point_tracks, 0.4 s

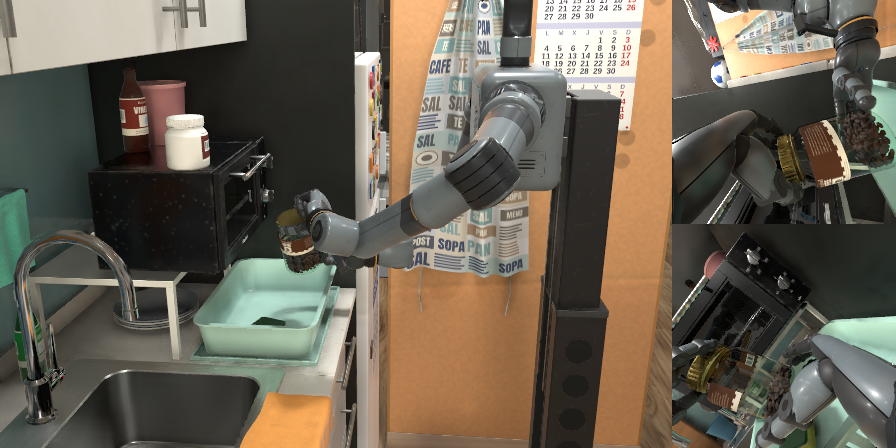R -60 74 1563, -69 21 -69, -72 -17 67, 96, tips 17 -13 122, 29 106 123, 6 107 125, -18 108 121. L -94 -13 1483, -74 13 66, -43 67 -61, 41, tips 16 -10 124, 27 -88 125, 6 -45 64, -14 -43 57. Camera 689, -2 -96 -29
0: (344.3, 243.1, 1.646)
1: (326.9, 260.4, 1.524)
2: (291.8, 250.4, 1.602)
3: (0.017, -0.013, 0.122)
4: (0.029, 0.106, 0.123)
5: (0.006, 0.107, 0.125)
6: (-0.018, 0.108, 0.121)
10: (332.6, 209.5, 1.404)
11: (285.7, 226.5, 1.464)
12: (298.5, 208.1, 1.501)
13: (0.016, -0.010, 0.124)
14: (0.027, -0.088, 0.125)
15: (0.006, -0.045, 0.064)
16: (-0.014, -0.043, 0.057)

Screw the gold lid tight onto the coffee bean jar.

0: (362.1, 237.8, 1.677)
1: (346.6, 254.2, 1.555)
2: (311.1, 244.7, 1.633)
3: (0.017, -0.014, 0.121)
4: (0.029, 0.107, 0.123)
5: (0.006, 0.108, 0.124)
6: (-0.018, 0.107, 0.121)
10: (334.1, 172.9, 1.393)
11: (286.5, 189.3, 1.453)
12: (297.5, 179.4, 1.485)
13: (0.023, -0.052, 0.113)
14: (0.024, -0.046, 0.115)
16: (-0.013, -0.043, 0.057)
